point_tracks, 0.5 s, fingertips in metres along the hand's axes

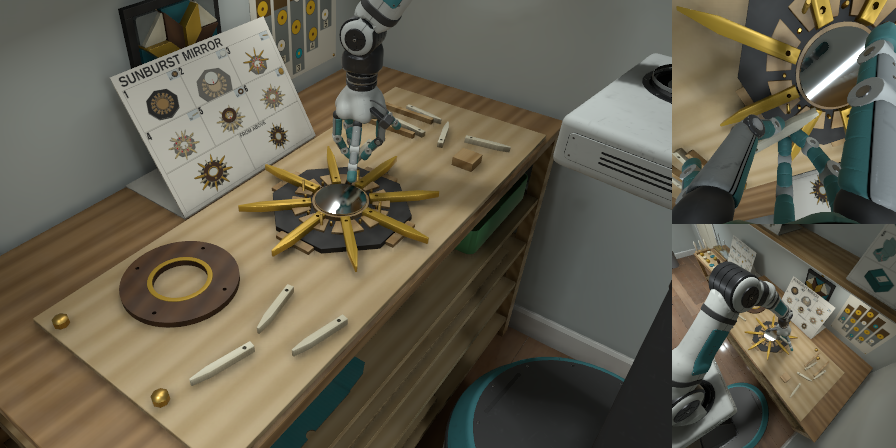R 48 -151 1238, -1 78 62, -89 -29 35, 14, tips 0 -12 148, 112 -36 130, 9 14 148, -9 13 147, -113 -37 129. Base. Camera 743, 1 -78 -62
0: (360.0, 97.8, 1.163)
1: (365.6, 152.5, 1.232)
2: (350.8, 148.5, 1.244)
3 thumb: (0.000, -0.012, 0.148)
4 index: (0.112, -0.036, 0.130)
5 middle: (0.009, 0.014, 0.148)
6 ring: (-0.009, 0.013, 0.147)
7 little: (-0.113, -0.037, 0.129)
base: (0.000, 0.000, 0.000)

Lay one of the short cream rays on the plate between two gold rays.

0: (339.7, 127.8, 1.070)
1: (344.1, 184.2, 1.141)
2: (334.3, 182.1, 1.147)
3 thumb: (0.000, -0.009, 0.146)
4 index: (0.114, -0.037, 0.128)
5 middle: (0.009, 0.012, 0.146)
6 ring: (-0.008, 0.011, 0.146)
